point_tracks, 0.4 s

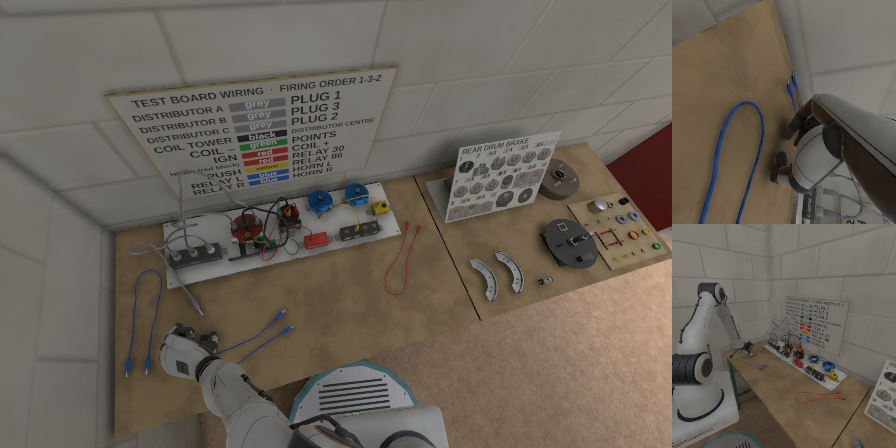R -414 328 889, -17 -24 96, -98 5 -17, 12, tips 24 43 155, 25 91 157, 9 62 105, -14 58 92, -31 56 83. Base. Camera 989, 11 -43 -89
0: (182.3, 361.7, 0.774)
1: (200.7, 333.5, 0.891)
2: (189.1, 334.7, 0.886)
3: (0.024, 0.043, 0.155)
4: (0.025, 0.091, 0.157)
5: (0.009, 0.062, 0.105)
6: (-0.014, 0.058, 0.092)
7: (-0.031, 0.056, 0.083)
base: (0.000, 0.000, 0.000)

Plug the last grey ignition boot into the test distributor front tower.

0: (180.2, 361.6, 0.760)
1: (199.2, 332.9, 0.877)
2: (187.4, 334.2, 0.872)
4: (0.024, 0.091, 0.157)
5: (0.008, 0.062, 0.105)
6: (-0.014, 0.057, 0.093)
7: (-0.030, 0.055, 0.084)
